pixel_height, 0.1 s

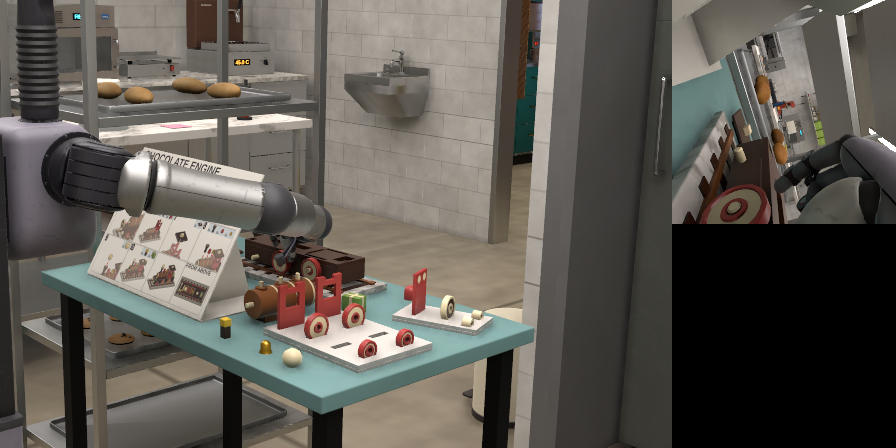R -100 539 2109, 2 78 62, -63 -47 61, 25, tips 13 13 104, 13 64 106, 5 37 60, -8 34 52. Base. Camera 615, 1 22 97, 100 -2 0

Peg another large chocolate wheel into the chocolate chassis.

R283231123492483501500t499497500i499505500m500500503r500500503 B500500500
